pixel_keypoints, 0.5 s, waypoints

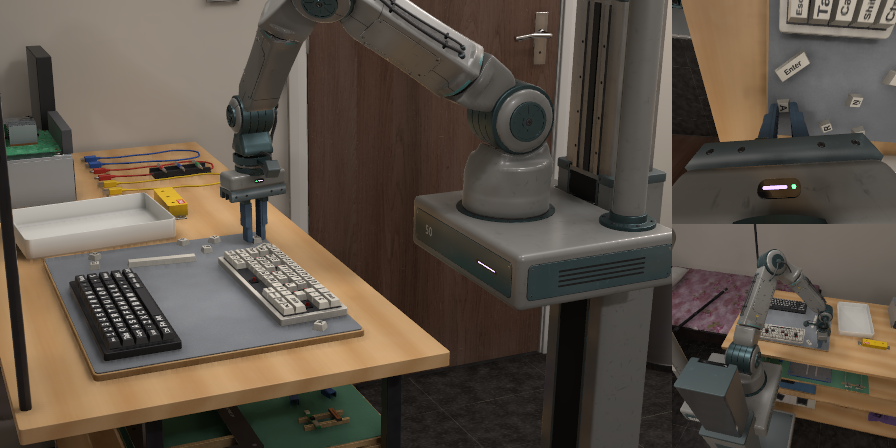R -149 18 1954, 0 95 31, -85 17 -51, 16. Base. Camera 646, 0 -95 -31

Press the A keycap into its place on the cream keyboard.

R416401495423494493413497497 B500500500
